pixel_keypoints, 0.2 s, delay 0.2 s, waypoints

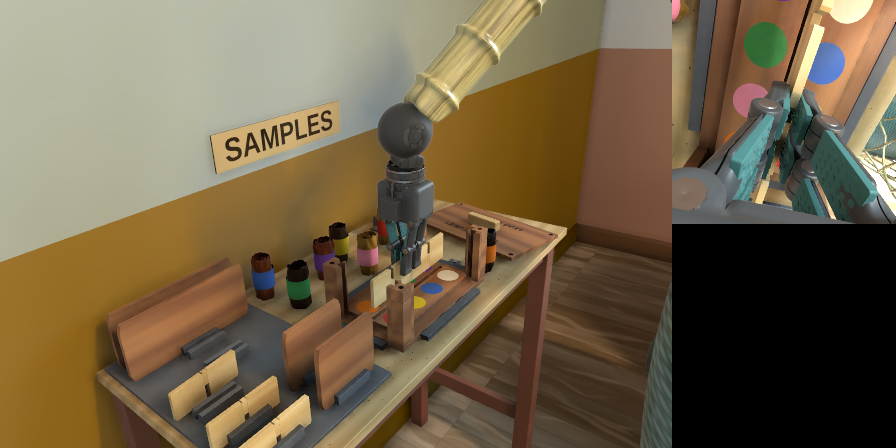R 123 64 908, 6 91 40, 76 22 -62, 5. Camera 507, -6 -91 -40

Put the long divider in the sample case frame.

R569464504565557502574562505
